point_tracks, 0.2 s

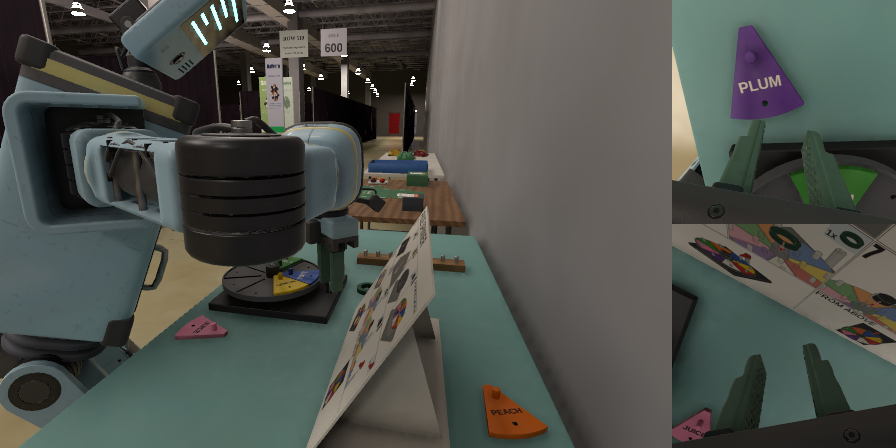R -9 98 636, 1 96 27, 48 23 -85, 32. L -175 46 1108, 1 96 26, 89 11 -45, 32. Base. Camera 433, 0 -96 -27
0: (328.4, 212.7, 0.603)
1: (323.0, 273.6, 0.658)
2: (337.0, 284.4, 0.613)
10: (276.1, 199.7, 1.077)
11: (285.1, 239.3, 1.097)
12: (271.2, 237.0, 1.120)
base: (0.000, 0.000, 0.000)

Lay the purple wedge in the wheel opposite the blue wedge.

0: (328.5, 212.8, 0.603)
1: (323.1, 273.8, 0.658)
2: (337.0, 284.6, 0.613)
10: (274.7, 199.3, 1.122)
11: (284.0, 236.8, 1.147)
12: (269.0, 235.5, 1.161)
